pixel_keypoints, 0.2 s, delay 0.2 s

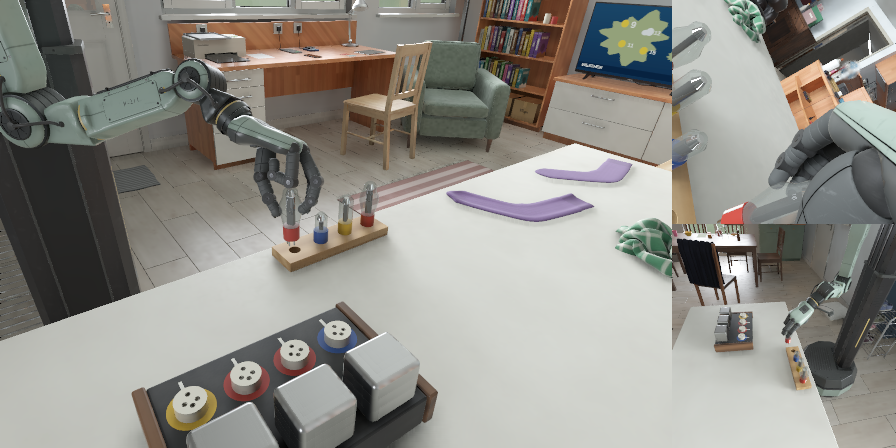R -80 -32 740, 13 99 8, 96 -11 -24, 33, tips 20 30 148, 31 81 150, 8 83 149, -14 52 67. Camera 479, 4 -87 -50

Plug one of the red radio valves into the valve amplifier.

R427377389434493392457485408t502526493i498486496m500487496r500500500
